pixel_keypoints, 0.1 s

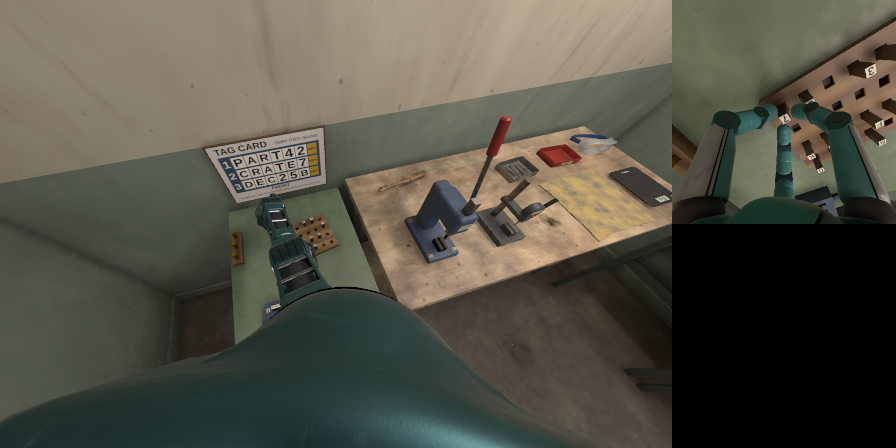R -239 29 942, 11 49 87, 83 43 -35, 21, tips 0 -19 153, 16 9 153, -16 9 153. Base. Camera 858, 0 -54 -84

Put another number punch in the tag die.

R432488504440508501445512506t500506500i495497500m505497500
